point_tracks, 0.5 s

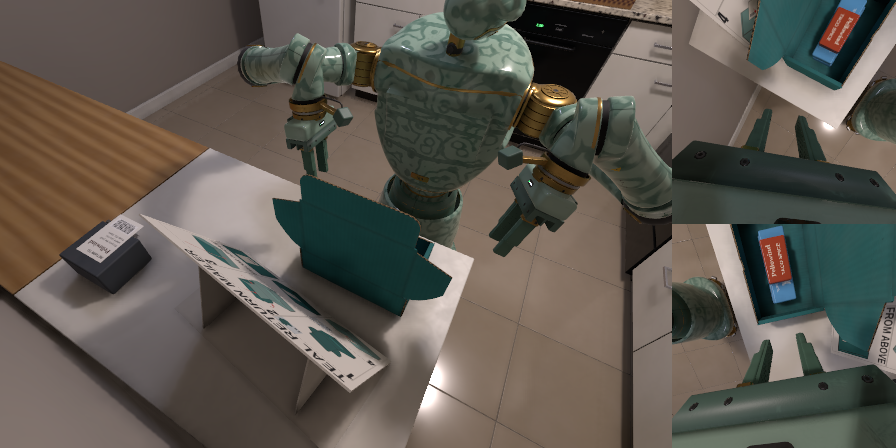R -38 -111 706, 9 78 62, -48 58 -66, 34. L 275 28 566, -35 74 58, 22 -54 82, 34. Base. Camera 1469, 1 -65 -76
0: (308.9, 113.8, 0.631)
1: (323.1, 164.0, 0.724)
2: (309.9, 176.4, 0.688)
10: (550.7, 181.6, 0.496)
11: (496.6, 230.7, 0.587)
12: (502.4, 249.3, 0.544)
base: (0.000, 0.000, 0.000)

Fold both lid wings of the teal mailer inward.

0: (280.9, 123.7, 0.545)
1: (294.0, 180.6, 0.637)
2: (277.4, 194.3, 0.599)
10: (490.3, 188.4, 0.441)
11: (453.5, 239.0, 0.541)
12: (446.6, 260.0, 0.502)
